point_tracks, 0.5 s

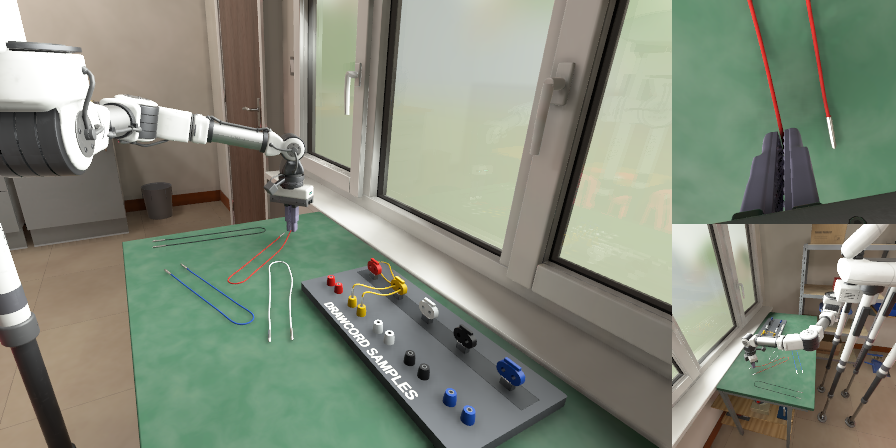R -124 7 1085, -3 93 37, -94 -15 30, 3. Base. Camera 452, 3 -93 -37
0: (290.5, 184.5, 1.040)
1: (294.8, 226.2, 1.081)
2: (287.2, 225.0, 1.088)
base: (0.000, 0.000, 0.000)

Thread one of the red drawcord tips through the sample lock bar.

0: (297.9, 184.0, 1.033)
1: (301.4, 225.8, 1.075)
2: (294.5, 225.1, 1.078)
